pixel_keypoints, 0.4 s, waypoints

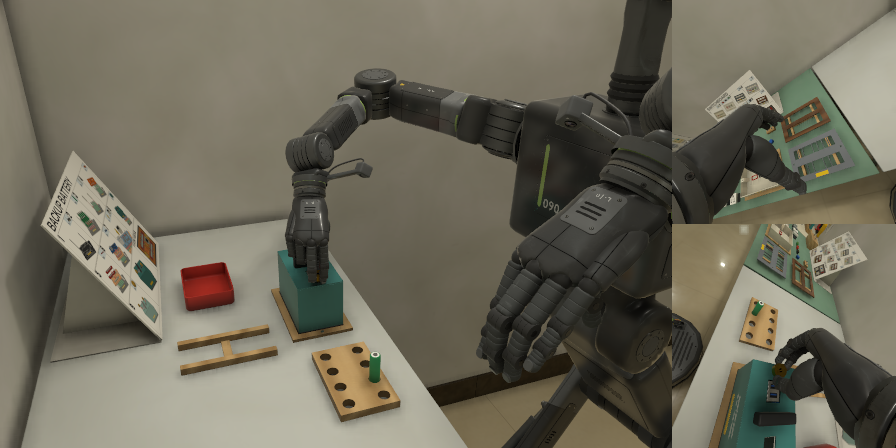R -33 88 1001, 0 90 43, 1 43 -90, 15, tips 15 31 124, 25 62 125, 5 60 125, -10 43 56, -22 41 51. L 184 96 478, 1 91 42, 91 -18 38, 96, tips 15 12 123, 21 -106 124, 4 -106 125, -13 -107 122, -28 -104 102. Base. Camera 627, 0 -91 -42

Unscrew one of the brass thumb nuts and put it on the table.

R480481501478566491486572511t499512496i498491497m500491496r500499500l501499501 L729472499752634499654684499 B500500500
